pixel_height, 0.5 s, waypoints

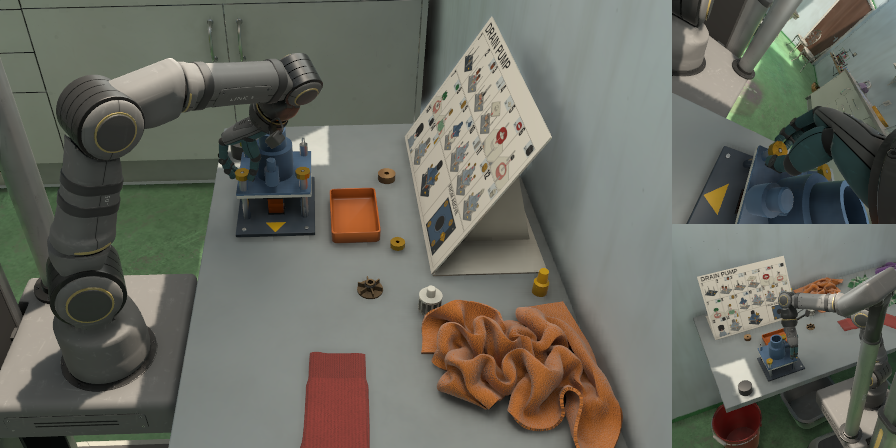R -170 702 998, 0 100 0, -95 0 32, 19, tips 14 23 105, 18 55 106, 3 55 106. Base. Camera 809, -1 63 77, 100 1 0

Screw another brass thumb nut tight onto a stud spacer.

R240171107499596500483t501526489i499484494m500492496 B501499500
